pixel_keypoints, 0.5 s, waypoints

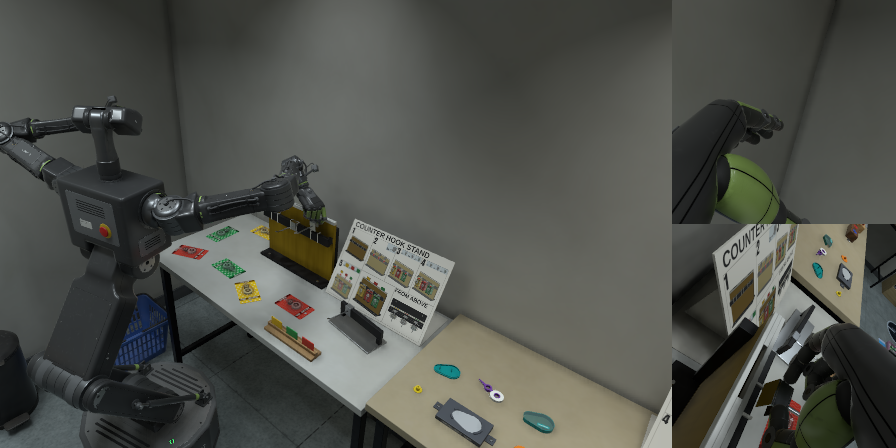R -82 -3 1707, -7 88 47, 75 35 -56, 12, tips 17 28 107, 18 64 108, 6 45 63, -10 43 56, -22 42 51. L -806 -414 1851, 54 16 83, 54 69 -48, 96, tips 15 12 123, 21 -106 124, 4 -106 125, -13 -107 122, -28 -104 102. Base. Camera 1829, 5 -88 -47

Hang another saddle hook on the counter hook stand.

R480456508476499503480502507t500504498i501494498m500500500r500500500l501499501 L271328500304357500294332500 B500500500
